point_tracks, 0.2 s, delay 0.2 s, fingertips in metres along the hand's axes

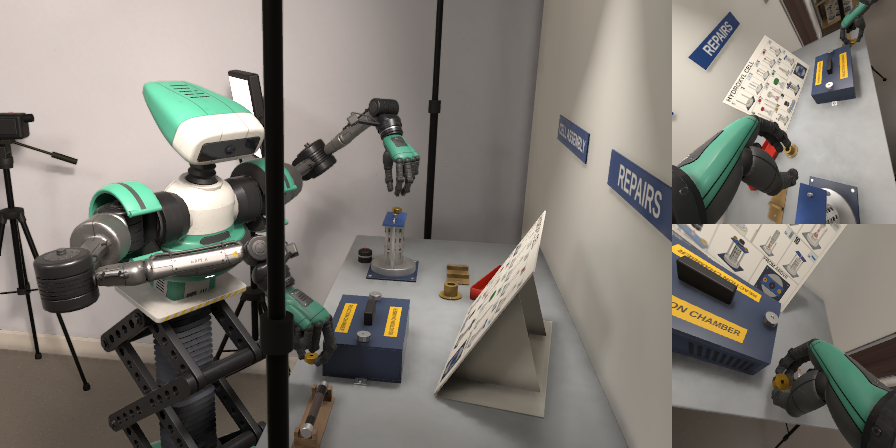R -46 246 1202, -1 96 27, 91 12 -39, 20, tips 16 29 124, 24 64 125, 6 64 125, -10 40 61, -21 39 55. L 154 -91 1655, -2 96 28, -43 -26 86, 34, tips 15 -23 124, 24 -71 125, 6 -71 125, -10 -40 66, -22 -39 60. Base. Camera 629, 1 -96 -28
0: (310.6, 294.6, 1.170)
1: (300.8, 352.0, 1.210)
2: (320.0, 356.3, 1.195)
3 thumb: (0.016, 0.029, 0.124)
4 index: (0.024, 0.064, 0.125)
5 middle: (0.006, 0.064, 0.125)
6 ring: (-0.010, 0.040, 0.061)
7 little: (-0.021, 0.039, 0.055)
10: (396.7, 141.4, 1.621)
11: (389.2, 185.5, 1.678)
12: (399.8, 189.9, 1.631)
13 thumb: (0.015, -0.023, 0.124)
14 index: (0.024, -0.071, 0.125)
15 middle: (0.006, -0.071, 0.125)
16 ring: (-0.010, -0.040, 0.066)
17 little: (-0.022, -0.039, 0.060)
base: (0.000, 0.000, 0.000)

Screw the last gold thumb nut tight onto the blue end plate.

0: (310.7, 249.5, 1.145)
1: (304.4, 310.3, 1.183)
2: (316.7, 312.7, 1.173)
3 thumb: (0.016, 0.037, 0.121)
4 index: (0.023, 0.059, 0.123)
5 middle: (0.006, 0.061, 0.124)
6 ring: (-0.010, 0.040, 0.058)
7 little: (-0.021, 0.040, 0.052)
10: (396.8, 141.3, 1.621)
11: (389.3, 185.4, 1.678)
12: (399.8, 189.8, 1.632)
13 thumb: (0.015, -0.022, 0.124)
17 little: (-0.021, -0.039, 0.060)
